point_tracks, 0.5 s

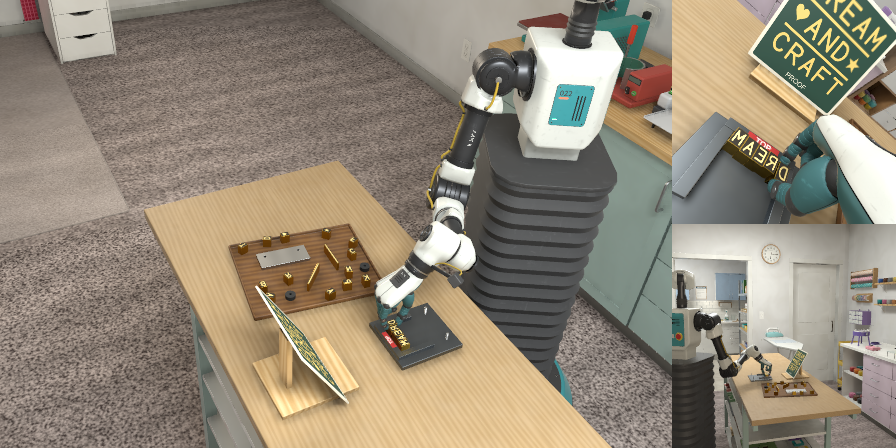R 128 227 1622, -6 80 60, -88 24 -40, 7, tips 16 32 124, 15 62 125, 7 45 63, -10 43 56, -22 42 51. Base. Camera 1204, 4 -79 -61
0: (396.7, 282.8, 1.550)
1: (395.9, 320.2, 1.628)
2: (386.0, 323.7, 1.617)
3: (0.016, 0.032, 0.124)
4: (0.015, 0.062, 0.125)
5: (0.007, 0.045, 0.063)
6: (-0.010, 0.043, 0.056)
7: (-0.022, 0.042, 0.051)
base: (0.000, 0.000, 0.000)

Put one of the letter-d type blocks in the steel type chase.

0: (394.2, 283.6, 1.548)
1: (392.2, 321.5, 1.624)
2: (384.7, 324.0, 1.616)
3: (0.018, 0.059, 0.113)
4: (0.020, 0.037, 0.114)
5: (0.007, 0.044, 0.063)
6: (-0.010, 0.043, 0.055)
7: (-0.021, 0.042, 0.051)
